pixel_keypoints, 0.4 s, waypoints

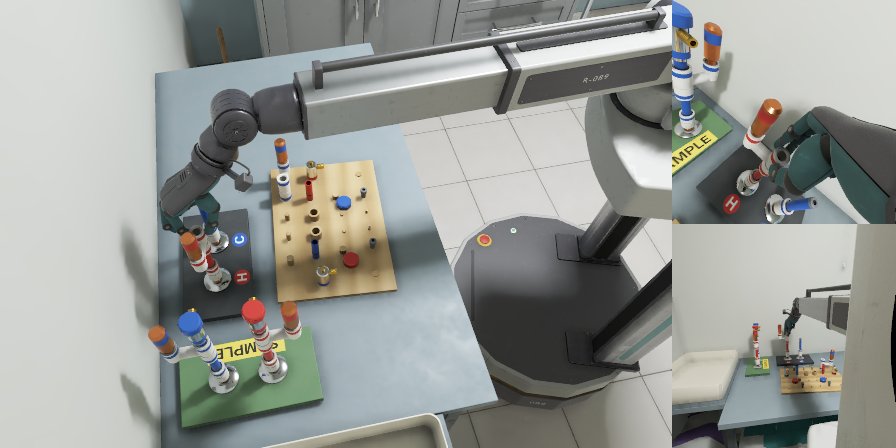R -242 14 931, 5 65 76, -94 29 -18, 21, tips 16 28 122, 25 64 123, 5 64 122, -8 29 64, -17 31 56. Base. Camera 1803, -2 -55 -84

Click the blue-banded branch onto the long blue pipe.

R353399486386466494355483487t500493500i499509500m501509500r500501506l500500509 B500501500
